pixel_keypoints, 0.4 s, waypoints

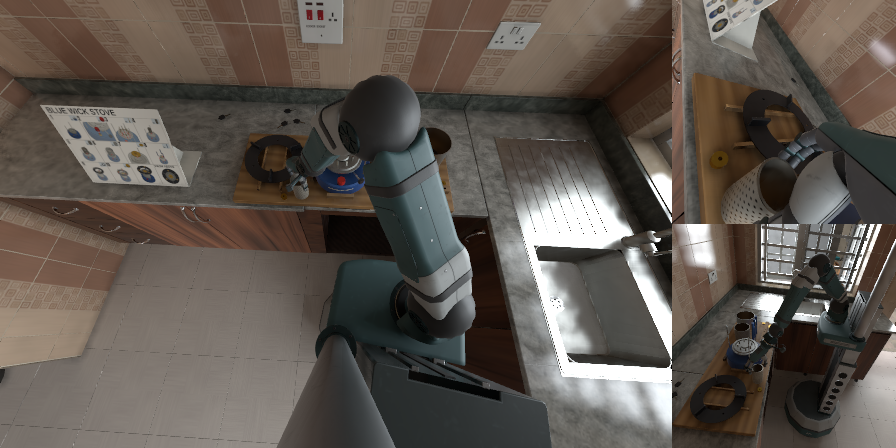R -140 -166 839, 0 39 92, -57 -76 32, 74, tips 15 2 124, 24 91 126, 7 91 125. Base. Head 12 67. Camera 831, 0 -39 -92

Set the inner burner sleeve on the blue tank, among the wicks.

R456402504467445506456422502t500508501i500496500m500495500 B500500500
